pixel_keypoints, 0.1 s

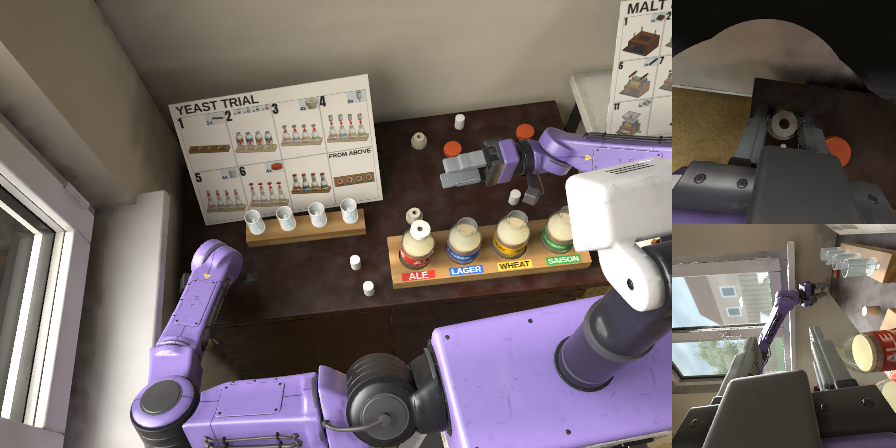R 216 -97 1124, -98 20 1, 8 35 93, 55. L -300 166 1257, -39 44 81, -4 -89 46, 35. Base. Camera 1193, -11 -46 -88

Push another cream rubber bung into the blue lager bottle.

R673404500613410500609435500 L371583498361598496359628500 B500500500
